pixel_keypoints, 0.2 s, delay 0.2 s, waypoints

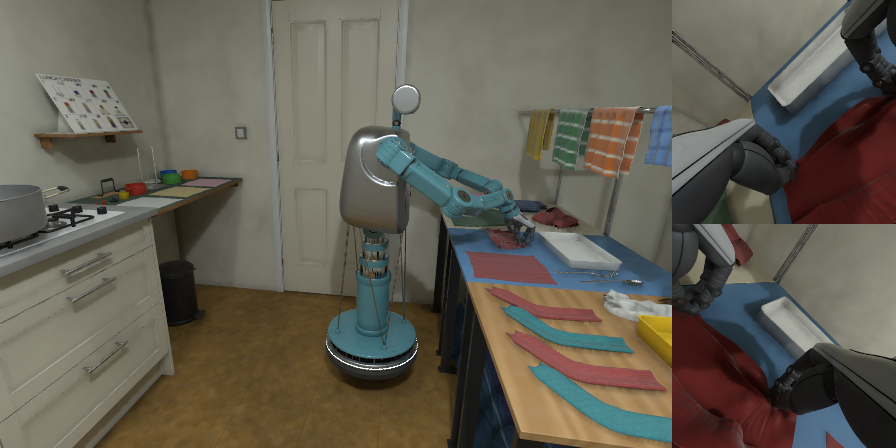R 788 81 1553, 0 96 29, 98 5 -17, 0, tips 13 41 125, 23 46 124, 5 50 126. L 826 33 1718, 0 96 29, -98 -5 17, 0, tips 15 -45 122, 22 -52 124, 5 -54 124. Base. Camera 1322, 0 -96 -29

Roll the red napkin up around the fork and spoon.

R687484498679524499687525497t504522492i496491495m500493496 L676470500670507500675507500t502491496i499509496m500504498 B500500500
